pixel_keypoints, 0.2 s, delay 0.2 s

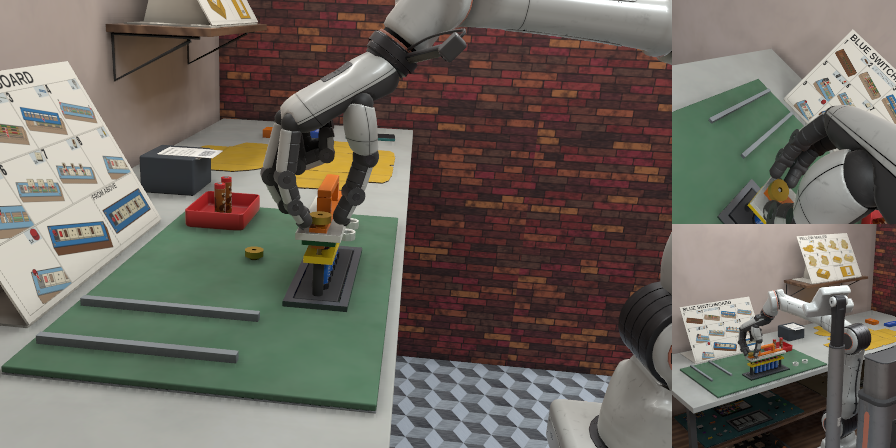R -17 -17 835, -4 95 30, -99 1 -15, 27, tips 21 42 176, 34 90 178, 8 90 177, -14 60 82, -31 58 73. Base. Camera 368, 4 -95 -30

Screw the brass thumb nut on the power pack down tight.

R488332501501474514467482486t500500500i500500500m500501501r500496509l501497510
